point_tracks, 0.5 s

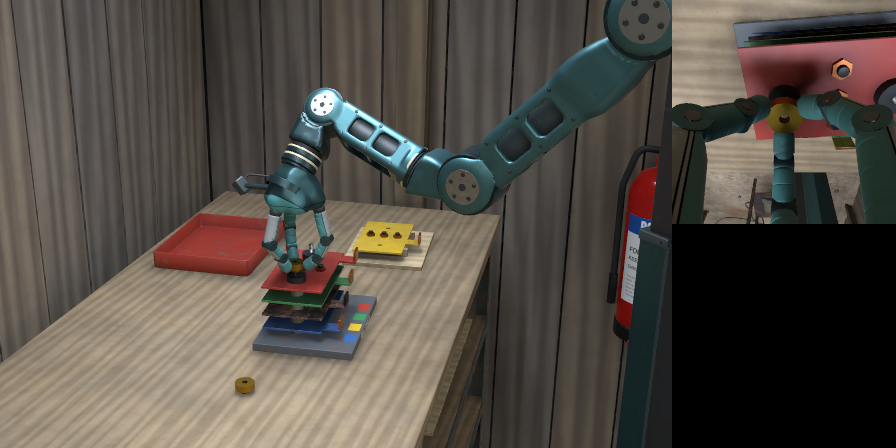R -64 59 1494, 1 94 34, 72 -24 65, 23, tips 0 -20 151, 18 10 151, -17 10 151. Base. Camera 1555, 0 -94 -34
0: (293.6, 188.8, 1.453)
1: (285.1, 263.3, 1.480)
2: (305.2, 256.3, 1.508)
3: (0.000, -0.020, 0.151)
4: (0.018, 0.010, 0.151)
5: (-0.017, 0.010, 0.151)
base: (0.000, 0.000, 0.000)

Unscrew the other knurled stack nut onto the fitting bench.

0: (292.6, 174.3, 1.440)
1: (287.6, 248.5, 1.472)
2: (300.9, 244.0, 1.490)
3: (0.000, -0.011, 0.147)
4: (0.004, 0.000, 0.143)
5: (-0.005, 0.003, 0.144)
